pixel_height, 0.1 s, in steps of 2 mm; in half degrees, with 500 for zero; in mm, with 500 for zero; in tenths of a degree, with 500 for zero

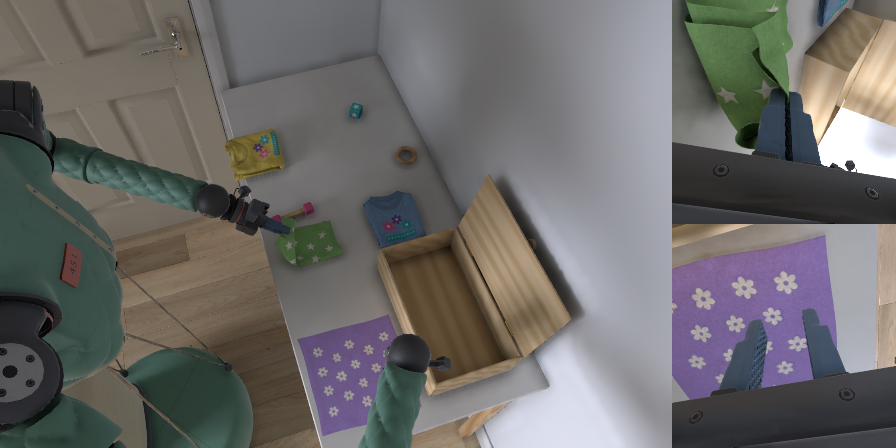R 140 1285 328, 0 100 0, 29 0 -96, 31. L -148 1284 738, 86 49 -15, 49 -87 -3, 2. Base. Camera 2155, -1 86 51, 100 1 0

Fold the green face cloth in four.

R398381435 L286229437499493515498 B500500500
